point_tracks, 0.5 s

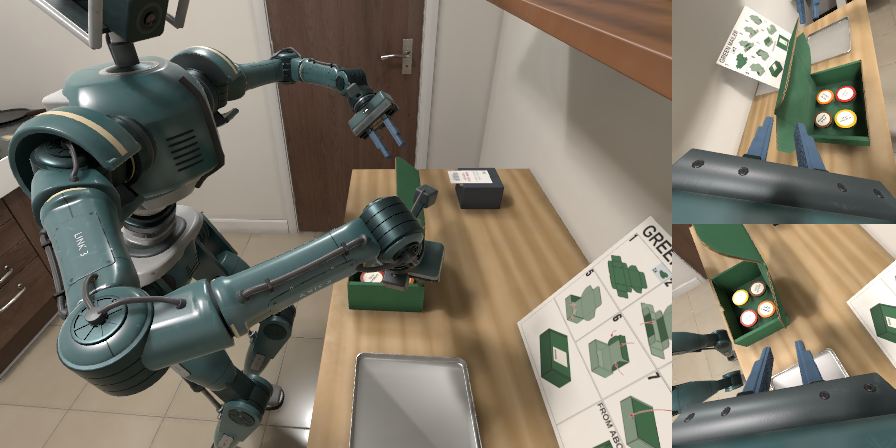R 118 79 638, 27 35 90, 92 17 -34, 32. L 132 -175 897, 45 84 -31, -68 55 48, 30. Base. Camera 1417, -6 -82 -57
0: (398.5, 250.5, 0.530)
1: (392.1, 268.3, 0.647)
2: (423.4, 275.0, 0.629)
10: (367.3, 107.7, 0.933)
11: (384.2, 153.7, 0.909)
12: (400.7, 139.6, 0.884)
base: (0.000, 0.000, 0.000)

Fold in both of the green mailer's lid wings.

0: (398.7, 250.5, 0.530)
1: (392.3, 268.3, 0.647)
2: (423.5, 275.0, 0.629)
10: (402.1, 93.8, 0.957)
11: (398.7, 143.4, 0.954)
12: (419.6, 139.6, 0.943)
